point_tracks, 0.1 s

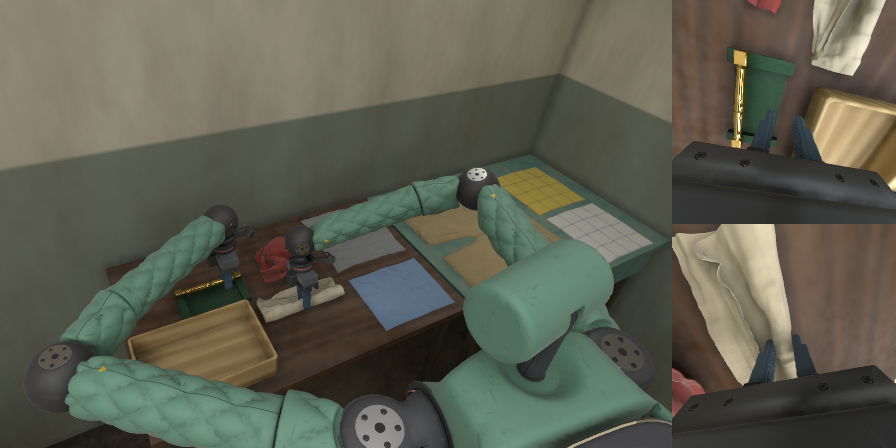R -94 230 1402, 2 88 48, 49 42 -77, 24. L -308 157 1324, -7 79 61, 48 57 -67, 26. Camera 1073, 7 -78 -62
0: (301.2, 266.7, 1.344)
1: (300.1, 296.3, 1.418)
2: (306.4, 304.3, 1.385)
10: (222.2, 246.8, 1.251)
11: (228.0, 284.5, 1.309)
12: (222.7, 273.7, 1.340)

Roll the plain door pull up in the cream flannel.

0: (305.1, 270.4, 1.325)
1: (301.5, 296.4, 1.409)
2: (306.7, 304.3, 1.385)
10: (222.2, 246.7, 1.249)
11: (228.0, 284.5, 1.307)
12: (222.7, 273.7, 1.338)
